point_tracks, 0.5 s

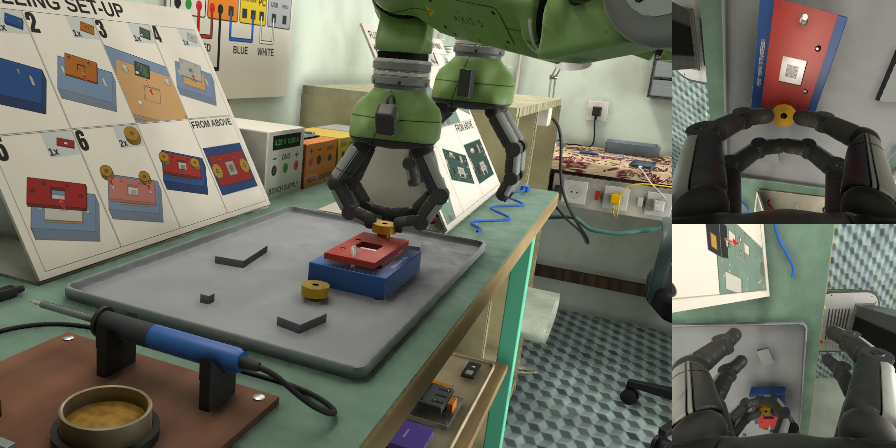R 155 -53 839, -8 97 24, 91 17 -37, 94, tips 18 -55 146, 18 55 147, -18 55 147, -18 -55 147. L 54 4 737, -8 97 24, -97 -13 22, 18, tips 17 16 131, 18 -18 131, -18 -5 129, -18 5 130. Base. Camera 222, 8 -97 -24
0: (473.7, 80.7, 0.809)
1: (416.5, 172.9, 0.860)
2: (507.0, 186.8, 0.817)
3: (0.018, -0.055, 0.146)
4: (0.018, 0.055, 0.147)
5: (-0.018, 0.055, 0.147)
6: (-0.018, -0.055, 0.147)
10: (396.1, 115.3, 0.708)
11: (368.2, 224.4, 0.741)
12: (402.5, 229.0, 0.733)
13: (0.017, 0.016, 0.131)
14: (0.018, -0.018, 0.131)
15: (-0.018, -0.005, 0.129)
16: (-0.018, 0.005, 0.130)
base: (0.000, 0.000, 0.000)

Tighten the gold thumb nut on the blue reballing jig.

0: (473.5, 80.7, 0.809)
1: (416.2, 172.9, 0.860)
2: (506.9, 186.9, 0.817)
6: (-0.018, -0.055, 0.146)
10: (410.0, 119.1, 0.696)
11: (395.6, 229.6, 0.735)
12: (401.2, 235.2, 0.713)
13: (0.018, 0.002, 0.121)
14: (0.016, 0.005, 0.116)
15: (-0.018, 0.015, 0.115)
16: (-0.018, -0.015, 0.115)
